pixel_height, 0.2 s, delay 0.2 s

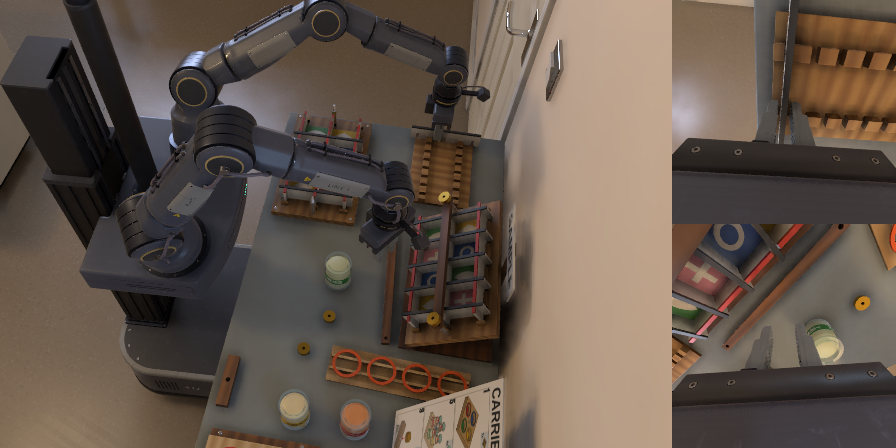R 114 1114 672, 0 100 0, -72 0 -69, 26. L 278 1207 1083, 0 100 0, -18 0 -98, 14. Base. Camera 1245, 1 83 55, 100 -1 0

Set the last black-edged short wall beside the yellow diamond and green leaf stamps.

R383250131 L438129046500500500486 B500500500
